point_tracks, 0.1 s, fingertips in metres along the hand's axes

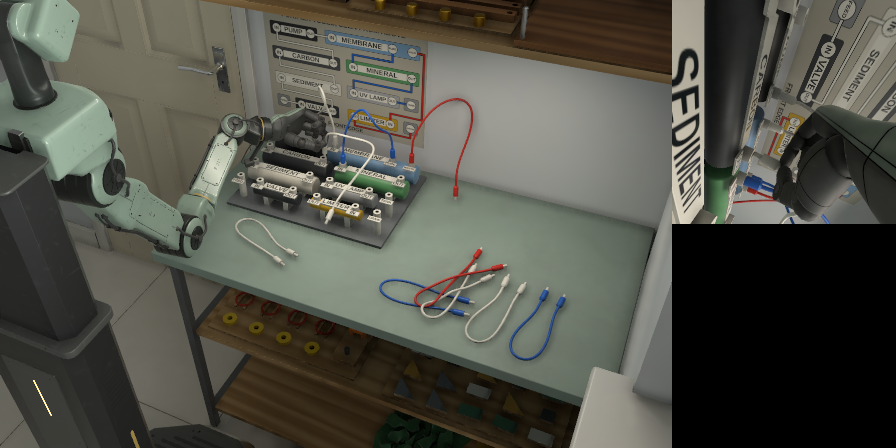R -22 -221 1987, 92 39 -6, 32 -65 68, 0, tips 21 46 131, 25 64 131, 8 52 83, -14 49 74. Base. Camera 1249, -4 -76 -65
0: (286.2, 124.6, 1.994)
1: (325.5, 143.7, 1.980)
2: (328.0, 139.4, 1.994)
3 thumb: (0.021, 0.046, 0.131)
4 index: (0.025, 0.064, 0.131)
5 middle: (0.008, 0.052, 0.083)
6 ring: (-0.014, 0.049, 0.074)
base: (0.000, 0.000, 0.000)

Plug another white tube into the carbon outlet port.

0: (286.9, 121.3, 1.991)
1: (323.9, 145.1, 1.981)
2: (326.9, 140.6, 1.994)
3 thumb: (0.024, 0.059, 0.124)
4 index: (0.027, 0.054, 0.125)
6 ring: (-0.014, 0.050, 0.073)
